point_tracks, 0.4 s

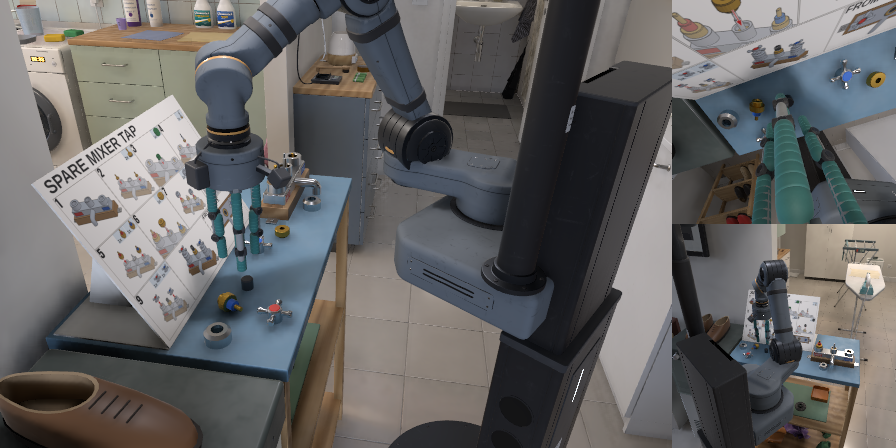R -163 48 883, -2 87 50, -26 -49 84, 47. Base. Camera 563, 2 -87 -50
0: (232.9, 187.5, 0.823)
1: (240.7, 262.5, 0.854)
2: (236.7, 241.3, 0.911)
base: (0.000, 0.000, 0.000)

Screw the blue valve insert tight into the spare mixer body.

0: (224.6, 208.9, 0.786)
1: (244.0, 283.2, 0.826)
2: (218.7, 266.2, 0.866)
